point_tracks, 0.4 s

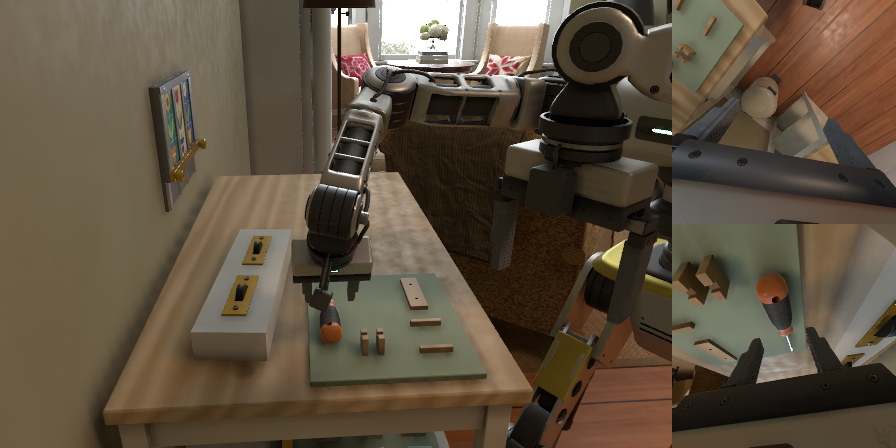R -10 108 807, -3 59 80, -100 3 -7, 56. L 205 52 480, 0 92 39, 59 31 -74, 110. Base. Camera 483, 0 -92 -39
0: (330.9, 249.9, 0.710)
1: (352.8, 291.0, 0.809)
2: (304.6, 293.0, 0.804)
10: (577.5, 153.7, 0.434)
11: (624.6, 308.7, 0.432)
12: (497.0, 253.9, 0.529)
base: (0.000, 0.000, 0.000)

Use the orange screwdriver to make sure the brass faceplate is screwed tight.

0: (330.8, 265.6, 0.717)
1: (352.9, 304.5, 0.816)
2: (305.0, 306.3, 0.811)
10: (577.6, 153.9, 0.434)
11: (624.7, 309.0, 0.432)
12: (497.1, 254.1, 0.529)
